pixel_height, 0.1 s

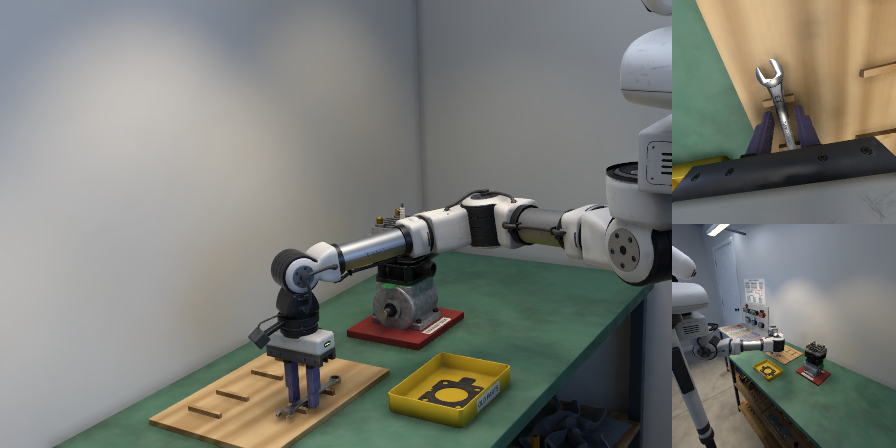R -91 652 1389, 0 100 -1, -83 0 56, 30. Base. Camera 680, -1 25 97, 100 6 0

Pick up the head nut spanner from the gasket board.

R303396028500500500470 B500500500
